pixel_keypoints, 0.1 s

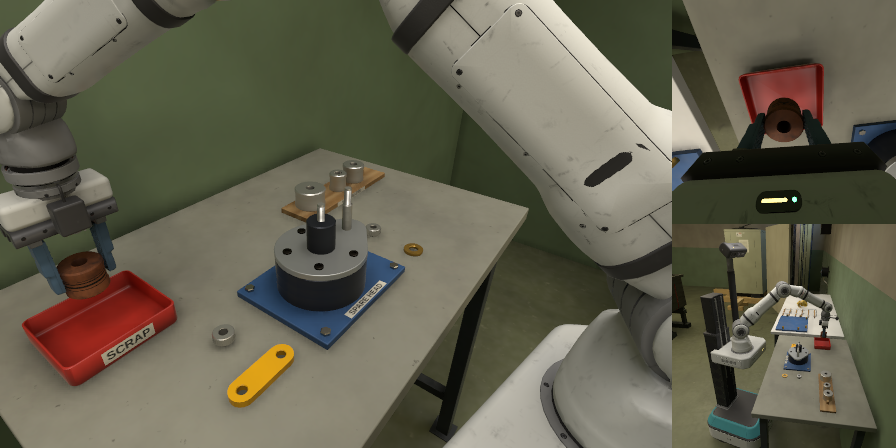R -325 61 522, -1 85 52, 63 -39 67, 52. Base. Camera 432, 2 -86 -52

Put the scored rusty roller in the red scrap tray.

R220459515224600517275563510 B500500500
